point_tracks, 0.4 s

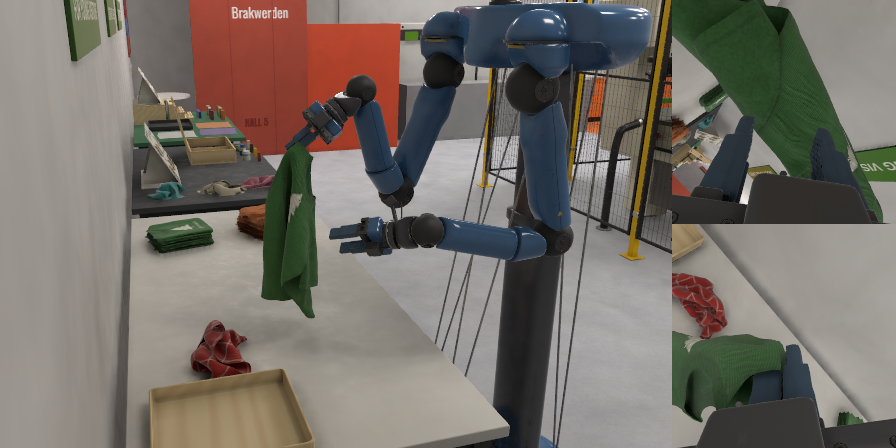R -108 -185 1543, -76 65 -3, -65 -76 6, 6. L 10 41 1533, -89 12 44, -42 -58 -70, 50. Base. Camera 800, 0 -95 -31
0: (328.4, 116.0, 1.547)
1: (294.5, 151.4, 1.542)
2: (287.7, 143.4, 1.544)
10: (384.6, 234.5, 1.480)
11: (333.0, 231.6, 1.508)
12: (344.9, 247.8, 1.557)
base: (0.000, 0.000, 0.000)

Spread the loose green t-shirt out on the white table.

0: (327.8, 116.4, 1.546)
1: (293.0, 150.6, 1.540)
2: (287.9, 144.8, 1.544)
10: (388.0, 234.8, 1.487)
11: (336.9, 229.4, 1.517)
12: (346.4, 251.6, 1.553)
